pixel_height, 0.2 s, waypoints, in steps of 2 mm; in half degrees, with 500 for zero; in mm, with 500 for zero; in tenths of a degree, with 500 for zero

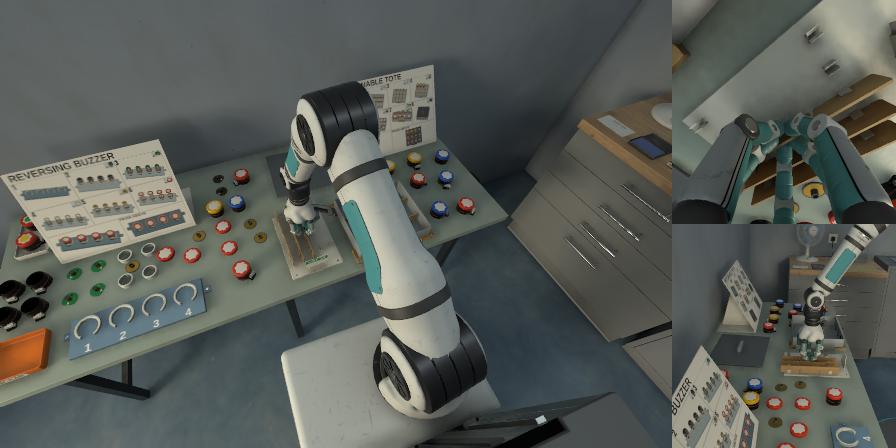R -107 850 585, 0 100 0, -93 0 -37, 11, tips 0 -13 146, 13 -5 146, 8 11 146, -8 11 146, -13 -5 146. Base. Camera 1687, 0 82 58, 100 0 0

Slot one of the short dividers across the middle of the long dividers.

R303227418500500500489t500503499i495502498m496496498r503495498l504502498
